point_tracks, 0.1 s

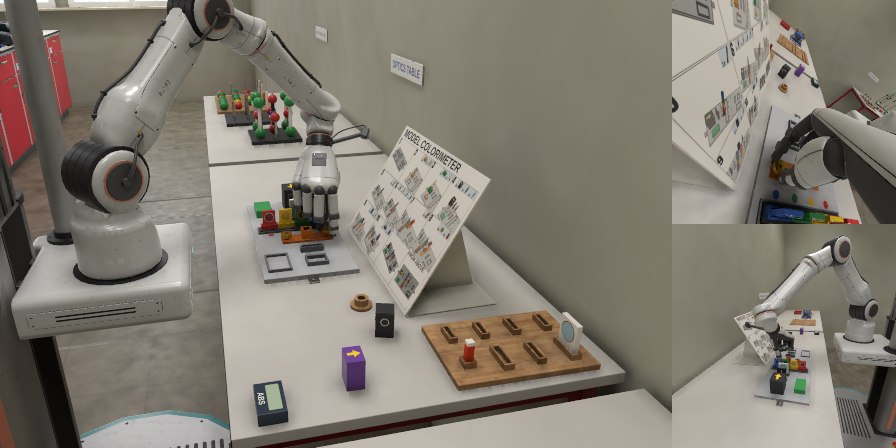R -22 6 1375, 0 92 40, -4 40 -92, 0, tips 5 53 177, 37 79 178, 9 64 99, -14 58 89, -30 58 80. Base. Camera 592, -1 -92 -40
0: (325.6, 178.7, 1.328)
1: (326.1, 223.7, 1.384)
2: (325.7, 226.9, 1.366)
3: (0.005, 0.053, 0.177)
4: (0.037, 0.079, 0.178)
5: (0.009, 0.064, 0.099)
6: (-0.014, 0.058, 0.089)
7: (-0.030, 0.058, 0.080)
base: (0.000, 0.000, 0.000)

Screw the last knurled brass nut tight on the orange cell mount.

0: (325.7, 178.7, 1.327)
1: (326.2, 223.7, 1.384)
2: (325.8, 227.0, 1.365)
3: (0.014, 0.057, 0.176)
4: (0.032, 0.076, 0.176)
5: (0.009, 0.064, 0.098)
7: (-0.030, 0.058, 0.079)
